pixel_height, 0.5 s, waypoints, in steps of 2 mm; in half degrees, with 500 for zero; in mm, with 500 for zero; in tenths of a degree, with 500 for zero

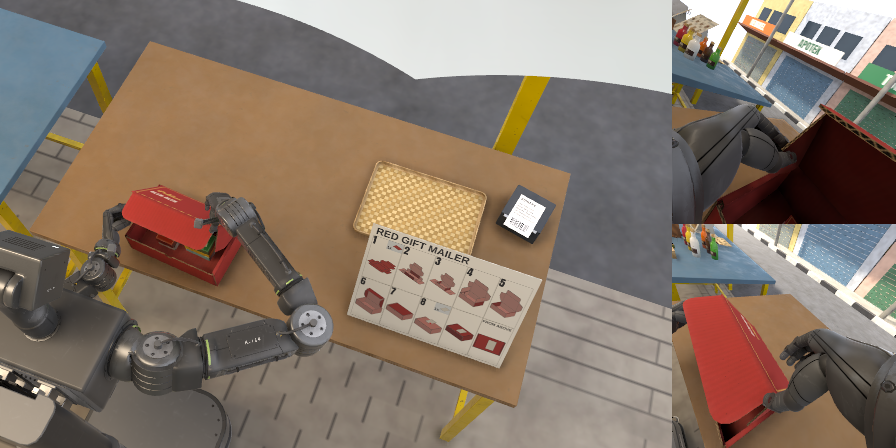R -245 1496 771, -32 95 -7, -18 2 98, 50, tips 12 8 104, 18 70 105, 3 70 105, -11 71 102, -23 73 92. L -464 1594 848, 71 16 69, 67 14 -72, 0, tips 12 -31 104, 15 -43 106, 3 -42 105, -11 -40 104, -23 -40 91. Base. Camera 2533, 4 89 45, 100 -4 0

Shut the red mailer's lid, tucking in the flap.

R172206513483473481530t500483500i499515501m500517500r500517500l500513496 L133207469500501500500t496482492i502514494m500504498r500501499l500500500 B500500500
